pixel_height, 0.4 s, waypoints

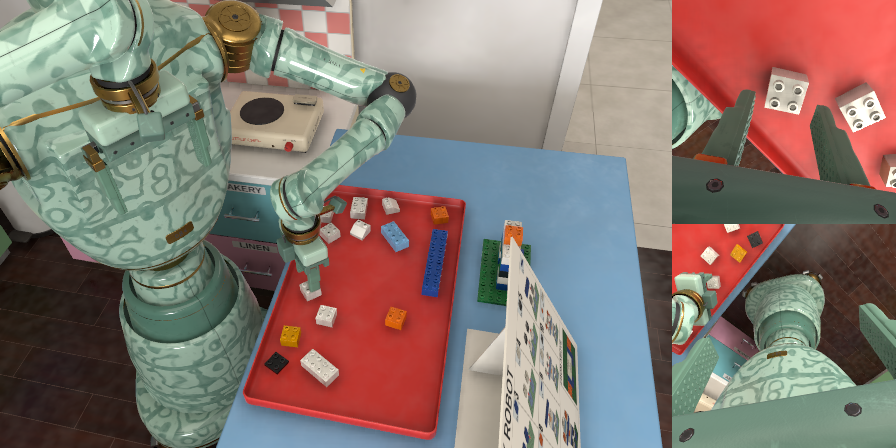R -244 491 552, 0 100 0, -74 0 -67, 110. L -108 905 722, -1 100 -1, 46 0 -89, 44. Base. Camera 964, -4 73 69, 100 6 0

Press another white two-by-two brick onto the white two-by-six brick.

R161177473 L309285026501500499500 B500500500
